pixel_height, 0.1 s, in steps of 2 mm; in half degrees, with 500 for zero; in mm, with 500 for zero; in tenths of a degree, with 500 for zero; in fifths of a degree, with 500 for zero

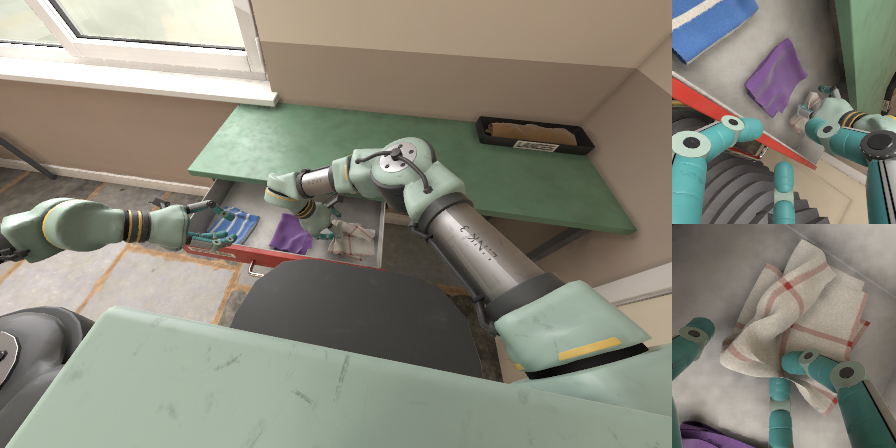R 0 589 356, 49 87 4, -11 11 -99, 43, tips 0 -70 147, 8 2 145, -10 1 145. L -261 456 288, 64 67 38, 14 -59 80, 41, tips 0 28 147, 25 -14 146, -24 -14 146. Base. Head 10 56. Camera 1245, 0 83 56, 100 0 0

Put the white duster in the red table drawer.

R334233328500500500486t500500500i500503499m504502499 L226229394500500500501t500501499i500500500m500500500 B500500500
